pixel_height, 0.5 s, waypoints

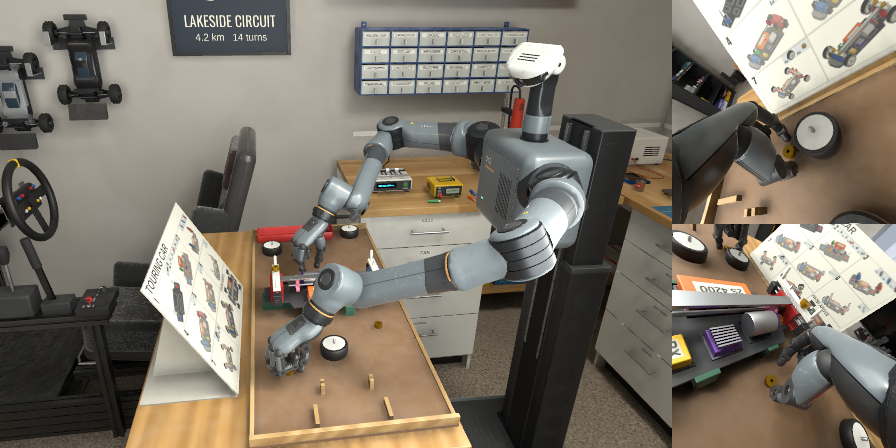R -70 684 1223, 0 100 1, -79 1 -62, 18, tips 17 22 123, 26 70 125, 6 44 75, -13 40 67. L -95 711 830, 0 100 0, 92 0 39, 18, tips 17 -23 123, 26 -70 125, 6 -44 75, -13 -40 67. Base. Camera 737, 0 41 91, 100 -1 0

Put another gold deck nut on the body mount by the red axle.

R308265053500500500499t500500500i500500500m500500500r500500500 L288369025500500500490t500490499i499509499m500500498r500500498 B500500500
